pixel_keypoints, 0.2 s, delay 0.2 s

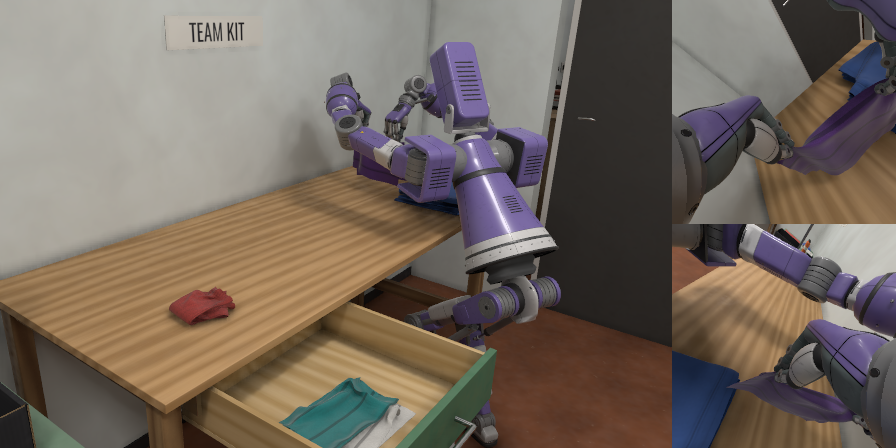R 227 -310 2192, -3 93 36, -72 23 -65, 0, tips 15 38 125, 21 47 125, 8 48 126, -13 47 122. L 100 -361 2315, -3 94 35, -72 22 -66, 0, tips 15 -38 125, 22 -50 125, 5 -48 126, -13 -47 122. Base. Camera 1491, 3 -94 -35

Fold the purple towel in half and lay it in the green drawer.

R573327483573375482569377483t505535482i497480489m497489494r500500500 L543316493538362493543362492t505465482i496519491m500510494r500500500 B500500500
